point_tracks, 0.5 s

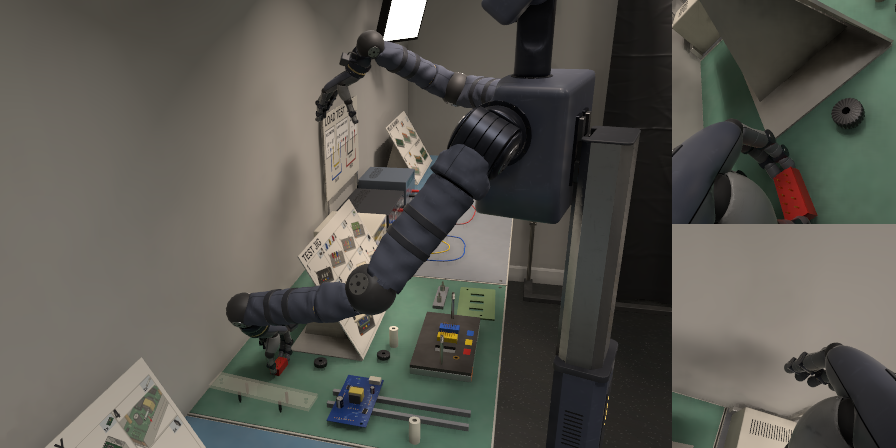R 2 -295 1621, 5 93 36, -85 -15 50, 96, tips 15 -12 123, 21 106 124, 4 106 125, -13 107 122, -28 104 102. L -136 328 1383, 4 93 36, -35 35 -87, 42, tips 15 -17 124, 24 -74 125, 6 -74 125, -10 -40 59, -21 -39 53. Base. Camera 822, -5 -93 -36
0: (333.6, 73.3, 1.577)
1: (353.6, 118.7, 1.591)
2: (318.2, 116.1, 1.650)
3: (0.015, -0.012, 0.123)
4: (0.021, 0.106, 0.124)
5: (0.004, 0.106, 0.125)
6: (-0.013, 0.107, 0.122)
7: (-0.028, 0.104, 0.102)
10: (273.7, 316.8, 1.340)
11: (272.0, 368.3, 1.357)
12: (283.4, 353.8, 1.410)
13: (0.015, -0.017, 0.124)
14: (0.024, -0.074, 0.125)
15: (0.006, -0.074, 0.125)
16: (-0.010, -0.040, 0.059)
17: (-0.021, -0.039, 0.053)
base: (0.000, 0.000, 0.000)

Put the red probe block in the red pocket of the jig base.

0: (333.6, 73.3, 1.577)
1: (353.6, 118.7, 1.591)
2: (318.3, 116.1, 1.650)
10: (267.4, 303.6, 1.301)
11: (265.8, 354.5, 1.326)
12: (277.7, 344.1, 1.363)
13: (0.018, -0.050, 0.115)
14: (0.022, -0.057, 0.121)
15: (0.005, -0.058, 0.120)
16: (-0.010, -0.041, 0.057)
17: (-0.021, -0.040, 0.052)
